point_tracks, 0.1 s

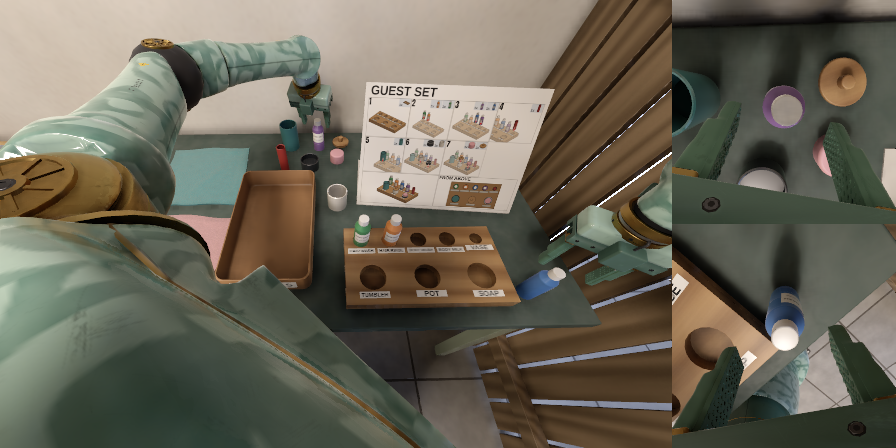R 422 78 435, -1 58 81, 85 43 -30, 65. L -61 -316 738, 8 27 96, 97 20 -14, 63. Base. Head 42 55. Camera 1351, 0 -58 -82
0: (636.2, 229.0, 0.338)
1: (542.0, 255.0, 0.448)
2: (595.9, 278.0, 0.422)
10: (307.6, 88.3, 0.623)
11: (328.2, 122.0, 0.732)
12: (302.2, 118.0, 0.743)
base: (0.000, 0.000, 0.000)
head: (0.731, 0.955)

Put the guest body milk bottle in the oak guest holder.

0: (636.2, 229.0, 0.338)
1: (542.0, 255.1, 0.448)
2: (595.9, 278.0, 0.423)
10: (309.4, 96.6, 0.649)
11: (329.2, 127.6, 0.758)
12: (304.1, 123.9, 0.770)
